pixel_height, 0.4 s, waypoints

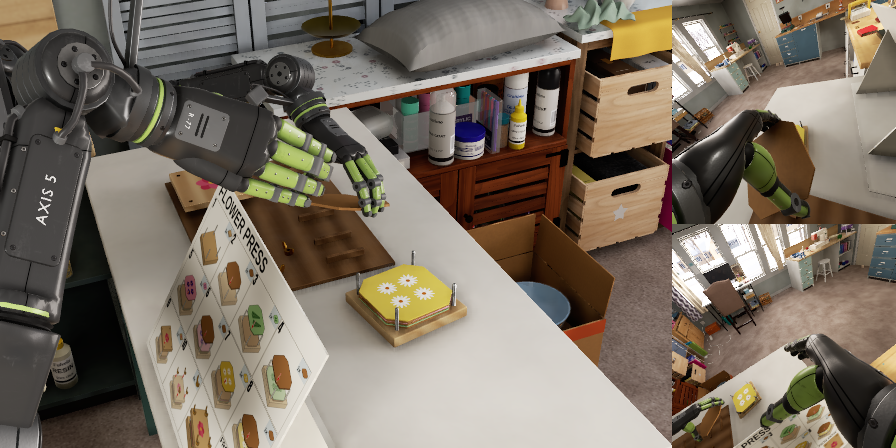R -78 392 757, 25 63 73, 91 11 -41, 96, tips 15 -12 123, 21 106 124, 4 106 125, -13 107 122, -28 104 102. L -28 709 1161, -5 94 -35, -81 17 57, 96, tips 15 25 115, 21 -114 120, 4 -112 122, -12 -114 117, -28 -105 102. Base. Camera 870, -2 54 84, 100 4 0

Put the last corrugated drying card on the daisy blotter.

R269145479500500500500 L366239124524525492500t499499500i500505502m500502501r500500500l500500500 B500500500
